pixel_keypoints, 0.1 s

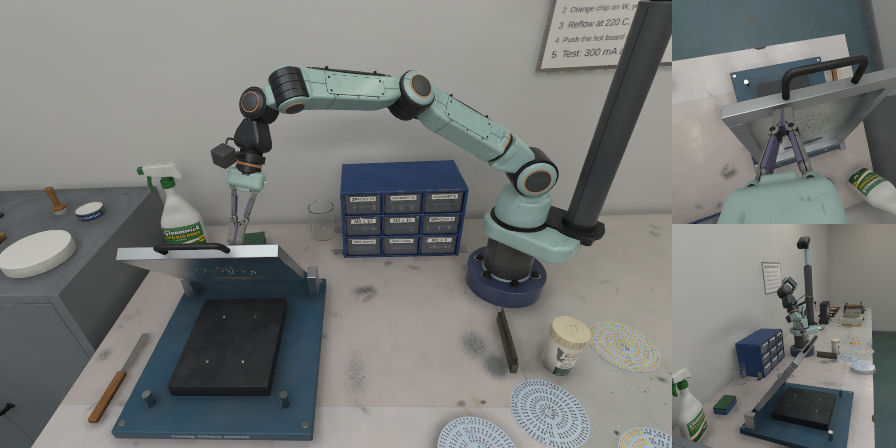R -158 16 595, -21 97 13, -98 -20 -9, 0. Camera 1400, -6 -82 -56

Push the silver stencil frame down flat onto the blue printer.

R413461477405575478392572478
